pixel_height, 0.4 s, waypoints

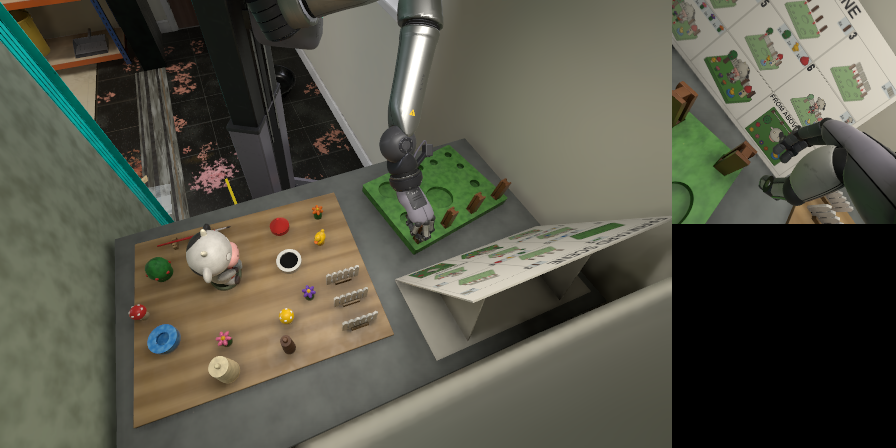R 185 594 370, 4 100 0, 47 -1 -88, 26, tips 13 21 105, 20 60 105, 5 59 105, -9 34 55. Base. Camera 702, 1 84 54, 100 -1 0

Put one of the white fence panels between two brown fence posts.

R352258099500515503499t500500500i500498500m500498500r500500501 B500500500
